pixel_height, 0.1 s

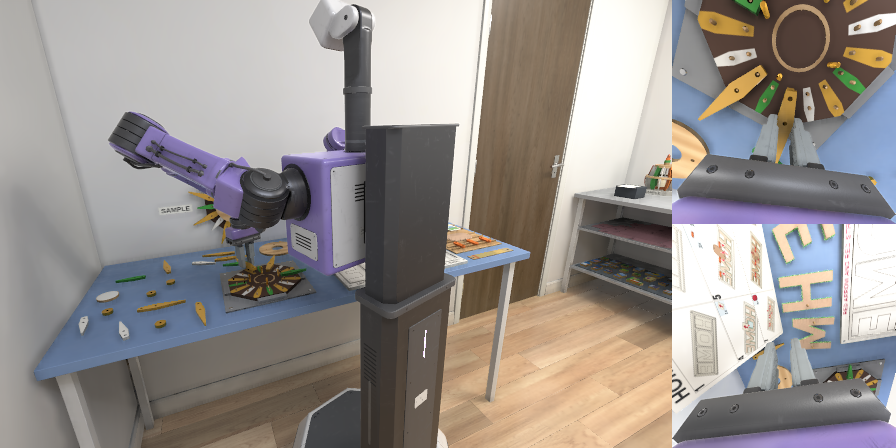R 0 258 1177, 0 100 0, 39 0 -92, 21. L -301 414 948, 0 100 0, -70 0 -71, 21. Base. Camera 455, -1 29 96, 100 2 0

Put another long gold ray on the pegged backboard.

R337197197500500500500 L246262039500500500479
